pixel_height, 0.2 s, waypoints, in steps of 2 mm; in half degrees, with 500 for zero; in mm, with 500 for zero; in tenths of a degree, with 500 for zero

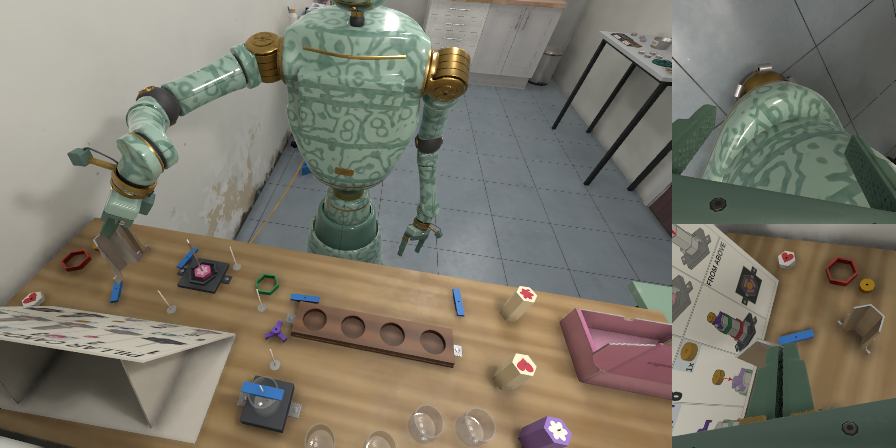R -442 467 422, -62 77 -17, -25 0 97, 2. L 345 1049 844, -25 90 -35, -78 -40 -48, 110. Base. Camera 1522, 2 72 69, 100 -3 0

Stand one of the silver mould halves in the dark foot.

R114228528500467500498 L408250236499500501500 B500500500
